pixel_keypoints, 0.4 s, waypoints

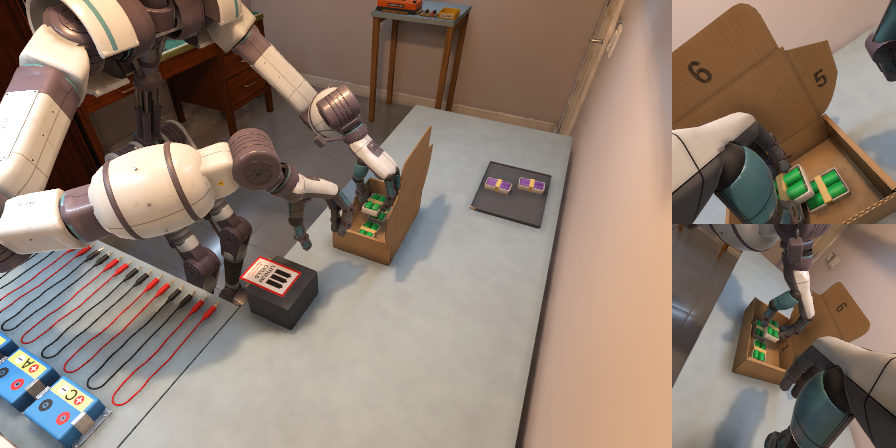R -30 21 873, 14 84 52, 78 -42 46, 60, tips 21 18 153, 29 99 155, 6 99 155. L 102 -61 1052, 1 75 66, -89 -30 35, 39, tips 22 -28 153, 30 -86 154, 5 -88 154. Base. Camera 1582, -1 -75 -66

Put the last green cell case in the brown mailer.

R475438500469525498500499502t500500500i500500500m500499500 L540427528530479523544485529t502484497i500511497m500504499 B500500500
